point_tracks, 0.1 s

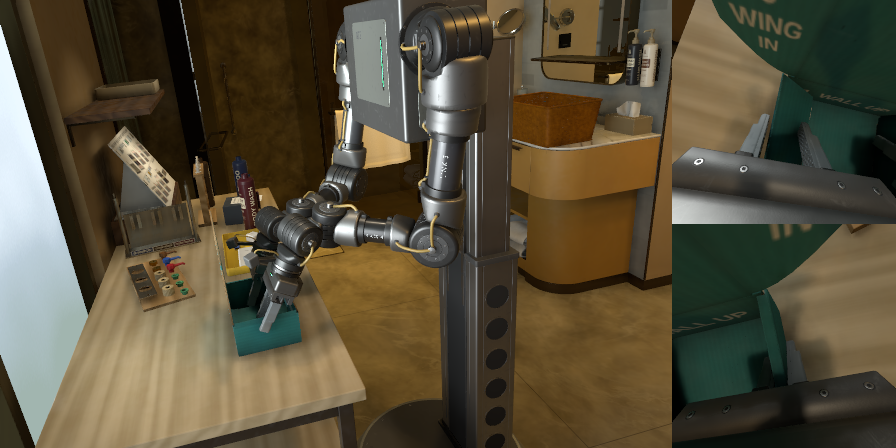R -216 192 1321, -30 93 23, -27 -31 91, 9. L -156 209 1123, -39 90 21, -28 -33 90, 41. Base. Camera 641, -9 -93 -35
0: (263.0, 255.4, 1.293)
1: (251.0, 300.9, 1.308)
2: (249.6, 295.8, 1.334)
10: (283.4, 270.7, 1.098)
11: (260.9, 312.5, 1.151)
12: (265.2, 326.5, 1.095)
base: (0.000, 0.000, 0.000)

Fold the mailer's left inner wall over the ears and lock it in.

0: (263.0, 256.9, 1.294)
1: (250.4, 301.9, 1.309)
2: (249.1, 297.1, 1.334)
10: (280.8, 279.6, 1.097)
11: (261.8, 325.7, 1.135)
12: (263.7, 332.1, 1.110)
